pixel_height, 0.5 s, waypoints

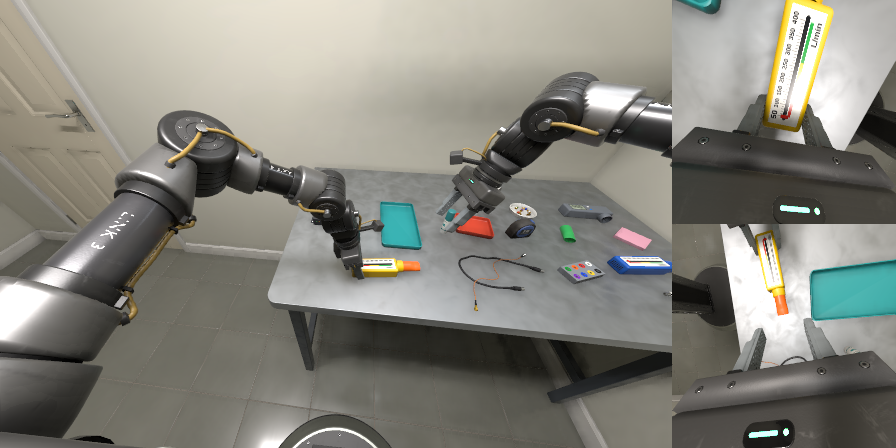R 275 367 421, -39 92 -1, -1 1 100, 54. L 69 541 402, 30 95 1, 2 0 -100, 48. Base. Camera 562, 0 67 74, 100 0 0

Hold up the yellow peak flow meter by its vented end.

R446218195 L360251088500500500490 B500500500
